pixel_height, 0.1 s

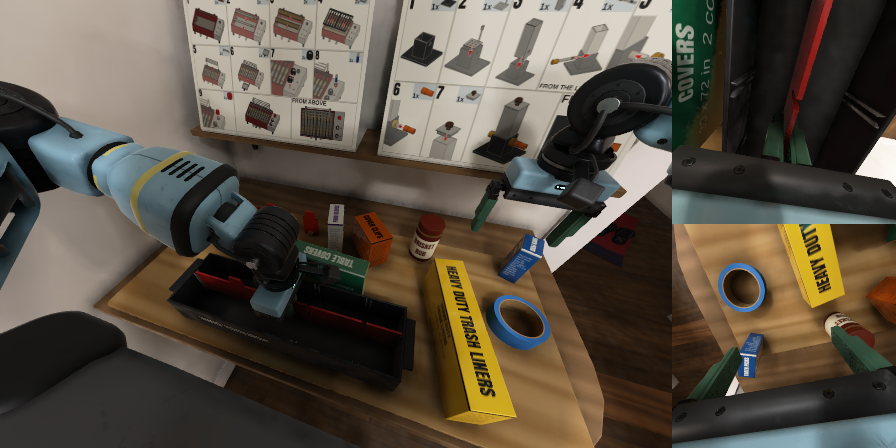R 310 280 272, 0 100 0, -95 0 30, 110. L -92 437 205, 0 100 0, -29 0 -96, 4. Base. Camera 479, 0 70 72, 100 0 0

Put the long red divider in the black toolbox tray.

R514230199 L290309037500500500496
